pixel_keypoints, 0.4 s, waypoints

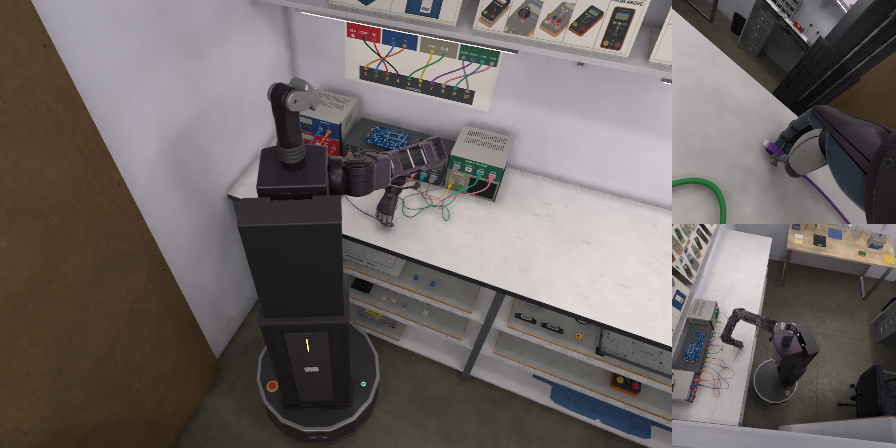R 197 -5 1730, 2 72 70, -44 63 -63, 8, tips 13 29 104, 18 49 105, 4 49 105, -11 44 102, -23 46 91. Base. Camera 2125, -3 -65 -76

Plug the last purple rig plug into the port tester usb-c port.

R555457494553492493551496497t502524490i500487495m500493497r500498500l500498500 B500500500
